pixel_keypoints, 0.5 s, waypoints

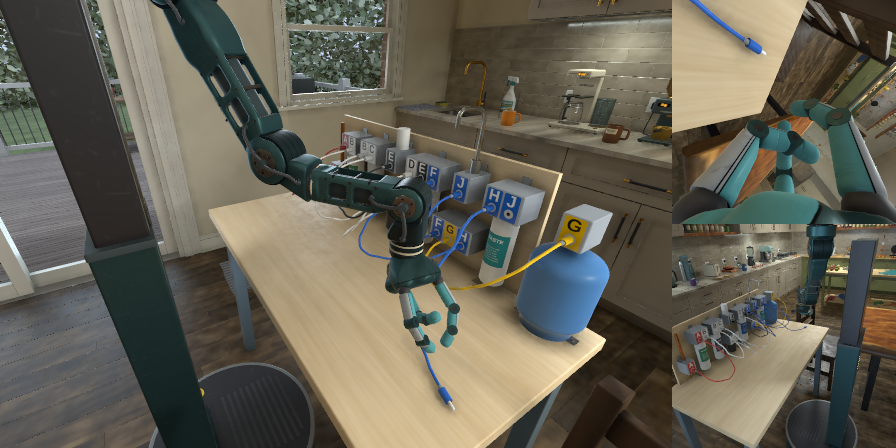R 165 198 561, 27 93 -23, 28 -31 -91, 27, tips 0 29 107, 16 9 152, -16 9 152. Base. Camera 579, 0 -89 -46

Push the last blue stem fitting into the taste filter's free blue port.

R573570500589672496603672504t500500500i500501500m499500500 B532500500
